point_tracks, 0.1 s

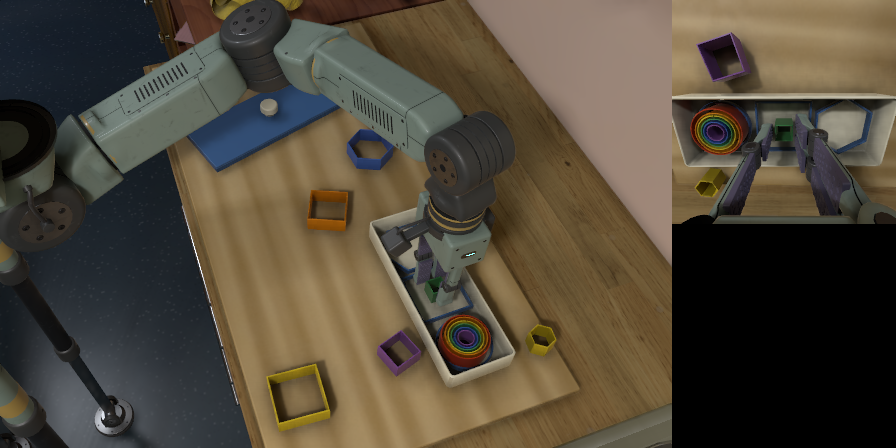R 133 75 908, -1 60 80, -36 -75 56, 28. Base. Camera 1727, 1 -60 -80
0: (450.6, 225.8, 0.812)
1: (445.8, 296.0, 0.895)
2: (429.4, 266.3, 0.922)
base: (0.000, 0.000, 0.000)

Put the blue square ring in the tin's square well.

0: (450.5, 226.0, 0.812)
1: (447.2, 298.8, 0.893)
2: (427.9, 264.0, 0.924)
